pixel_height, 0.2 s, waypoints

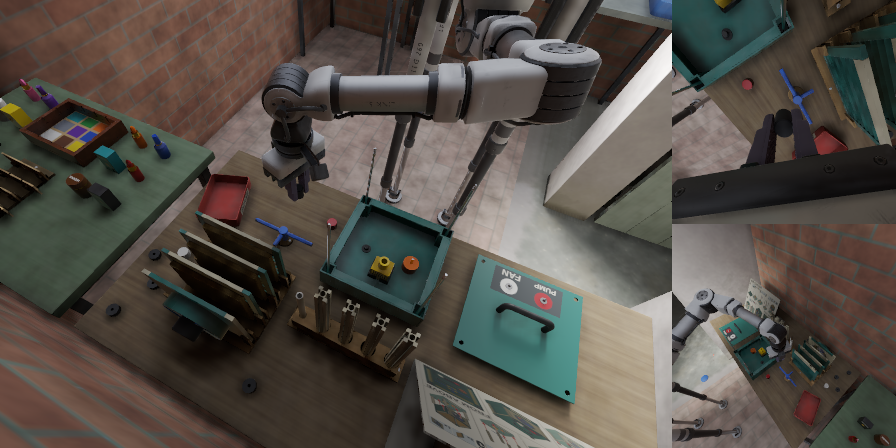R -61 524 420, 0 100 0, -68 0 -73, 19. Base. Camera 748, 3 84 54, 100 -3 0

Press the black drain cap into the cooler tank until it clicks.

R322200197500495500491 B500500500
